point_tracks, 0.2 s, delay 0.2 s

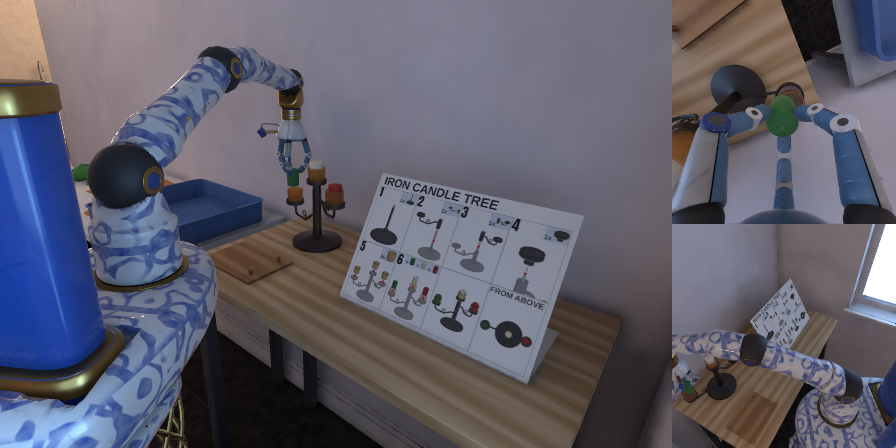R -134 -168 1266, -2 94 35, 14 -35 93, 33, tips 0 -26 146, 20 10 146, -22 13 146. Base. Camera 511, 1 -93 -37
0: (290.5, 128.2, 1.223)
1: (289.2, 170.0, 1.241)
2: (293.3, 166.2, 1.290)
3: (0.000, -0.026, 0.146)
4: (0.020, 0.010, 0.146)
5: (-0.022, 0.013, 0.146)
base: (0.000, 0.000, 0.000)

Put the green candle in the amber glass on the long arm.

0: (293.2, 128.7, 1.235)
1: (292.7, 169.5, 1.261)
2: (295.6, 166.6, 1.296)
3: (0.000, -0.018, 0.143)
4: (0.009, 0.005, 0.141)
5: (-0.011, 0.007, 0.141)
